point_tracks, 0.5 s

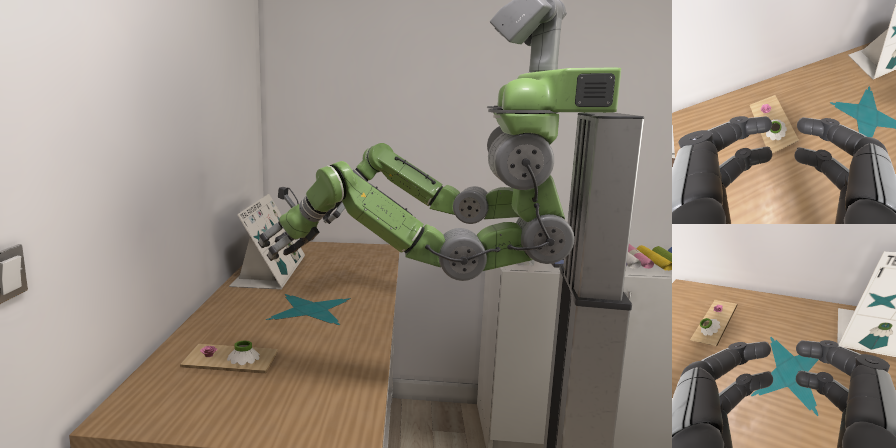R -50 -20 1672, -71 70 9, -10 -22 97, 24, tips 18 -20 130, 18 20 131, -18 20 131, -18 -20 131. L -146 62 1315, -58 60 55, 57 -19 80, 24, tips 18 20 130, 18 -20 131, -18 -20 131, -18 20 131. Base. Camera 657, 0 -97 -22
0: (346.5, 188.2, 1.661)
1: (318.9, 217.8, 1.651)
2: (317.9, 214.7, 1.693)
3: (0.018, -0.020, 0.130)
4: (0.018, 0.020, 0.131)
5: (-0.018, 0.020, 0.131)
6: (-0.018, -0.020, 0.131)
10: (301.4, 218.7, 1.248)
11: (279.8, 247.0, 1.332)
12: (267.6, 251.2, 1.297)
13: (0.018, 0.020, 0.130)
14: (0.018, -0.020, 0.131)
15: (-0.018, -0.020, 0.131)
16: (-0.018, 0.020, 0.131)
base: (0.000, 0.000, 0.000)

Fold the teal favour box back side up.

0: (346.8, 188.1, 1.663)
1: (319.2, 217.7, 1.652)
2: (318.2, 214.6, 1.695)
10: (301.8, 217.8, 1.250)
11: (280.2, 246.3, 1.334)
12: (268.0, 250.4, 1.298)
13: (0.018, 0.020, 0.131)
base: (0.074, -0.026, -0.157)
